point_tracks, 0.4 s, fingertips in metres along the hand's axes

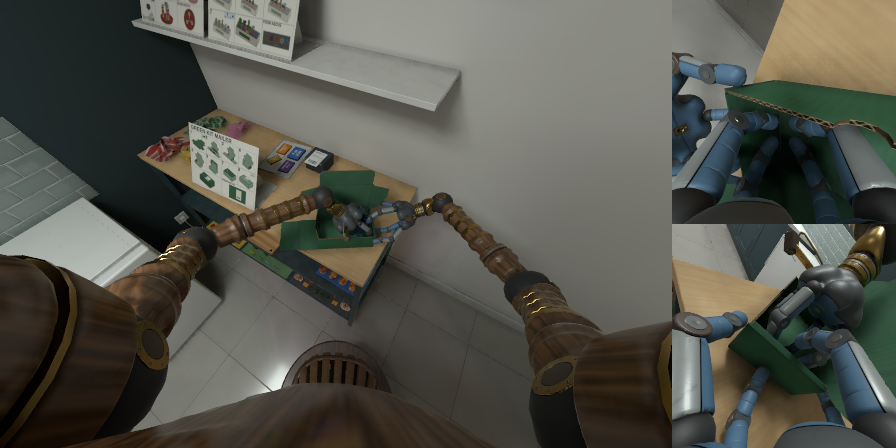R 157 2 957, -91 30 27, -10 -82 57, 153, tips 0 -80 179, 35 0 179, -2 93 176, -46 -1 180. L 120 27 990, 59 43 68, -51 85 -9, 28, tips 0 23 178, 24 0 179, 1 -24 178, -24 0 178. Base. Head 5 55. Camera 859, 0 -57 -82
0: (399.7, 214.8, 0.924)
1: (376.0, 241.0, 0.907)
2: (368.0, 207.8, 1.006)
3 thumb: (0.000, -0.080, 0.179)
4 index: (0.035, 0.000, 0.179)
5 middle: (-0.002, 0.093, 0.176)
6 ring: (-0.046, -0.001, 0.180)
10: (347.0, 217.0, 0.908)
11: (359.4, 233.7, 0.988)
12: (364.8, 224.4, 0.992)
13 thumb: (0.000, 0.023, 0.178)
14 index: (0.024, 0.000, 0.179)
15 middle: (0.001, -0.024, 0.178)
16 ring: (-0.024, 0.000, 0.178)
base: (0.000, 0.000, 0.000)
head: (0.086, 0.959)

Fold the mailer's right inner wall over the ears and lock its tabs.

0: (398.0, 216.0, 0.928)
1: (373.5, 239.6, 0.909)
2: (366.4, 209.1, 0.998)
5 middle: (-0.002, 0.086, 0.177)
6 ring: (-0.033, 0.005, 0.177)
10: (348.6, 217.8, 0.911)
11: (359.0, 237.2, 0.990)
12: (367.6, 222.6, 0.997)
13 thumb: (0.000, 0.037, 0.184)
14 index: (0.035, -0.012, 0.183)
15 middle: (0.008, -0.039, 0.183)
16 ring: (-0.029, 0.001, 0.181)
base: (0.000, 0.000, 0.001)
